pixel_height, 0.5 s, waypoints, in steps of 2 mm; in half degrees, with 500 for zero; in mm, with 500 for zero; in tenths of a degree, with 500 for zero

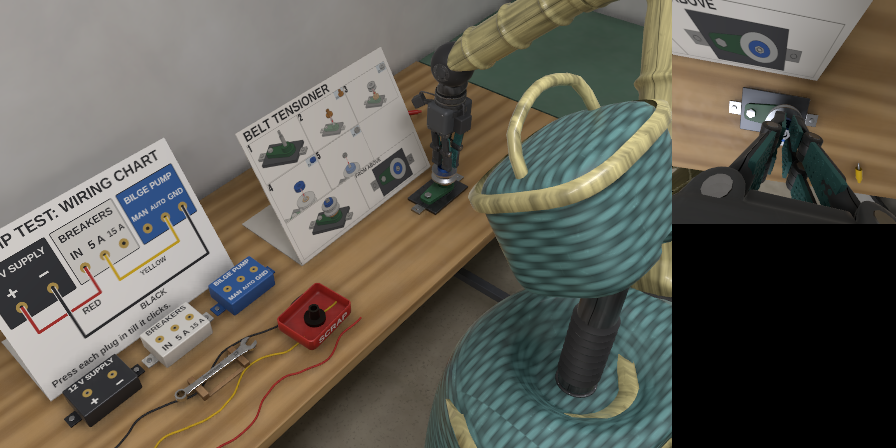R 185 933 1184, -1 100 0, 77 1 63, 8. Base. Camera 1874, -4 69 73, 100 6 0

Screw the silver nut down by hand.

R445157470499637498492 B500500500
